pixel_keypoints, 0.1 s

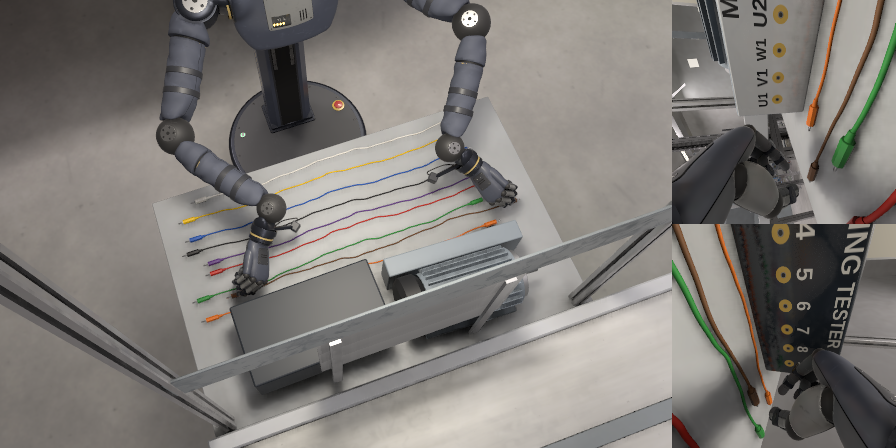R -244 157 1707, -69 55 48, 35 82 -45, 8, tips 15 31 125, 16 63 125, 6 44 74, -10 40 66, -22 39 59. L 455 -78 1792, 77 9 64, -28 -84 46, 9, tips 15 -30 124, 15 -64 126, 6 -44 74, -10 -40 66, -22 -39 60. Base. Camera 1688, -2 -38 -93

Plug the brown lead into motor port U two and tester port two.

R433555502401584502405602500t500500500i500501500m500500500r500500500l500500501 L642447502669451500672460502t499499500i501500499m500499500r500500500l501499500 B500500500
